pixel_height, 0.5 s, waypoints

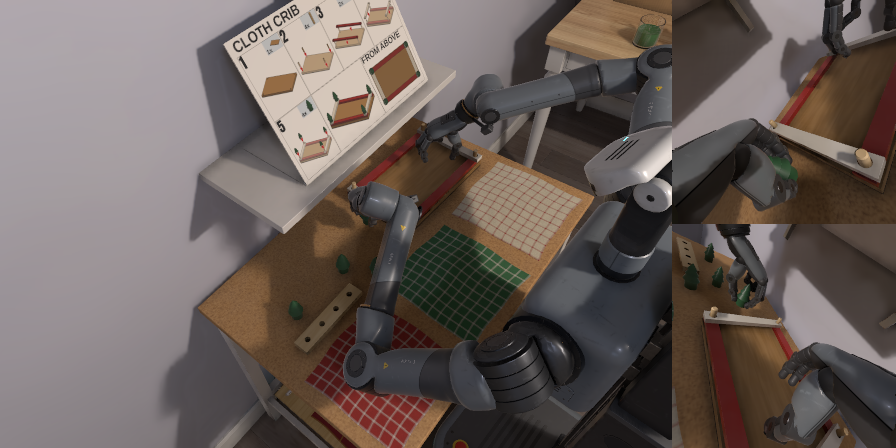R 195 964 1011, -1 100 0, -100 -1 10, 56, tips 17 10 123, 27 83 125, 6 83 125, -13 40 66. L -6 1001 838, -2 100 5, 33 5 -94, 19, tips 17 -28 123, 25 -63 124, 6 -64 125, -14 -42 56. Base. Camera 1058, -7 77 63, 100 9 0

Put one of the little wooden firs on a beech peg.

R438155093500500500501t500500500i500500500m500500500r500500499 L361195082504519500485t501487497i499507499m500508496r500500500 B500500500
